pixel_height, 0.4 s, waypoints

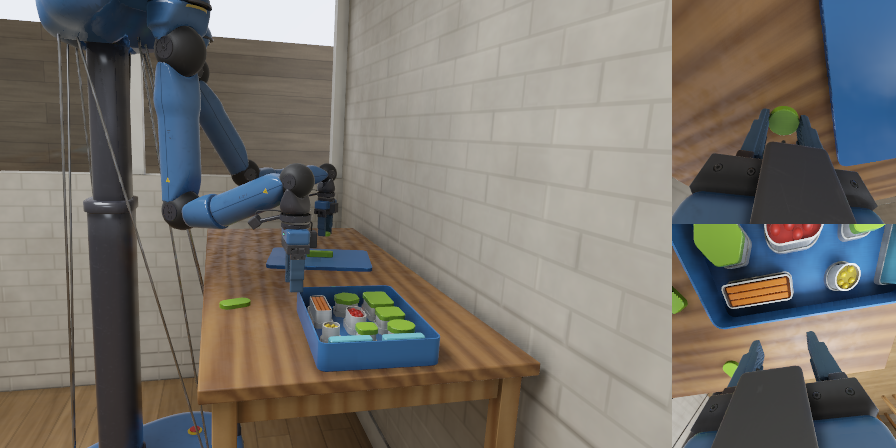R -80 327 1060, 0 100 0, 23 0 -97, 62. L -27 374 1861, 0 100 0, -45 0 -90, 41. Base. Camera 434, 1 18 98, 100 -4 0

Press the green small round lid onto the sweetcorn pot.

R293281106 L335232086499544501490 B500500500
